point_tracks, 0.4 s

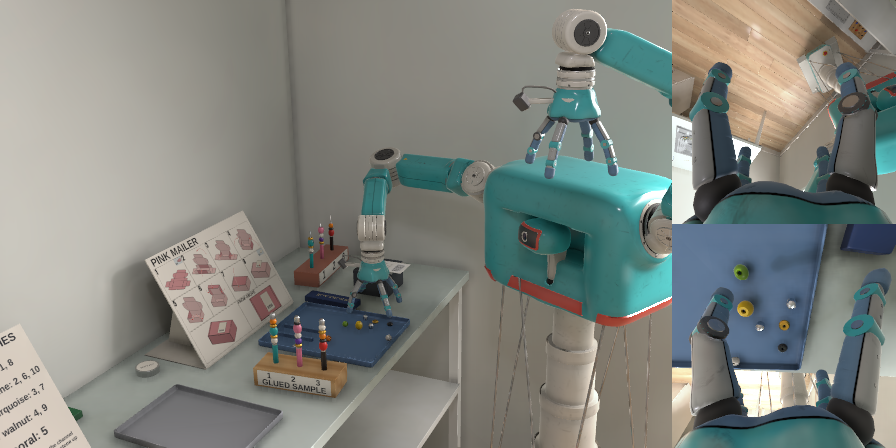R 103 212 2012, 5 95 31, 93 -16 33, 126, tips 0 -72 124, 92 0 113, 0 72 124, -92 0 112. L 390 -101 1263, 3 95 31, -75 -18 64, 126, tips 0 73 123, 73 0 123, 0 -73 123, -73 0 123. Base. Camera 1713, -4 -95 -31
0: (372.0, 260.8, 1.975)
1: (348.2, 308.4, 1.988)
2: (398.4, 297.6, 2.037)
3: (0.000, -0.072, 0.124)
4: (0.092, 0.000, 0.113)
5: (0.000, 0.072, 0.124)
6: (-0.092, 0.000, 0.112)
10: (573.9, 89.9, 1.225)
11: (529.2, 156.6, 1.309)
12: (612.1, 168.2, 1.216)
13: (0.000, 0.073, 0.123)
14: (0.073, 0.000, 0.123)
15: (0.000, -0.073, 0.123)
16: (-0.073, 0.000, 0.123)
base: (0.000, 0.000, 0.000)

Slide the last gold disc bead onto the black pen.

0: (372.6, 264.3, 1.978)
1: (352.5, 309.2, 2.005)
2: (395.8, 303.5, 2.025)
3: (0.000, -0.056, 0.123)
4: (0.096, 0.000, 0.108)
5: (0.000, 0.054, 0.124)
6: (-0.096, 0.000, 0.109)
